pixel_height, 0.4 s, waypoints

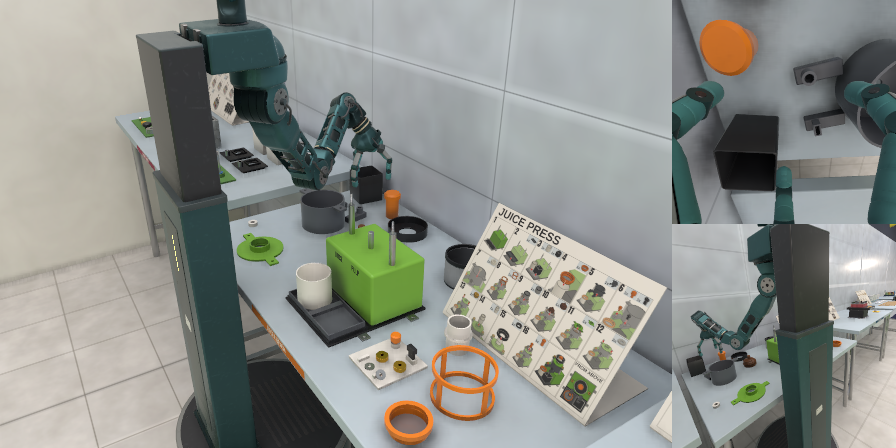R 82 723 1710, 0 100 0, -100 0 7, 120, tips 0 -68 153, 59 34 152, -59 34 153. Base. Camera 860, -1 46 89, 100 2 0

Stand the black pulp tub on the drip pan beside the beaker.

R366162129500508501501t500500500i500500500m500500500 B500500500
